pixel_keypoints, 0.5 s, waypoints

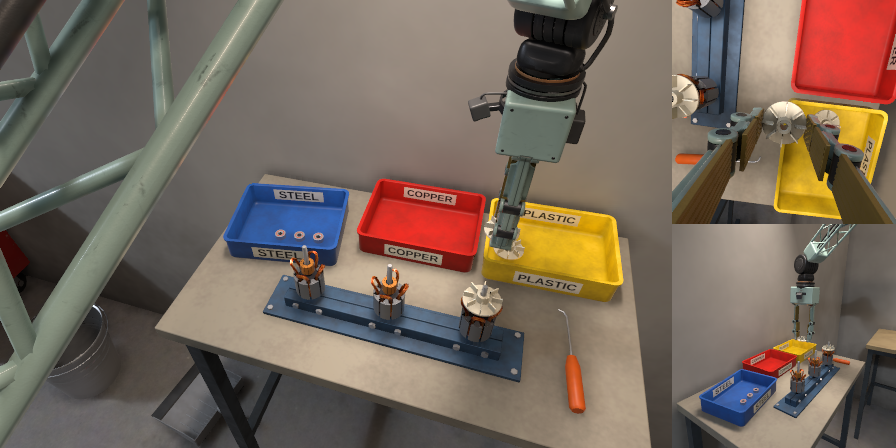R 274 -3 767, 4 73 68, 33 -65 68, 54. Base. Camera 701, -6 -72 -69

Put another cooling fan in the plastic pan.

R724439608705535606707499591 B500500500
